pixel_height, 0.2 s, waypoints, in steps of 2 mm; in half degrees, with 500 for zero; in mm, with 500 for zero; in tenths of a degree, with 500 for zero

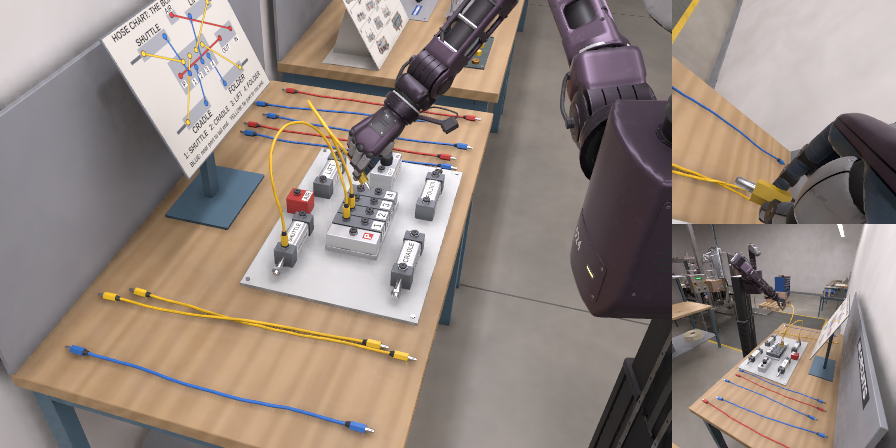R 41 666 945, -32 94 15, -66 -11 -74, 1, tips 13 31 104, 13 51 106, 5 38 53, -9 36 47, -18 35 43. Base. Camera 1839, 0 64 77, 100 1 0

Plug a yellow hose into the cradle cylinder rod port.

R391176581502479497499t504530483i506469483m500500500r500500500l501499500 B500500500
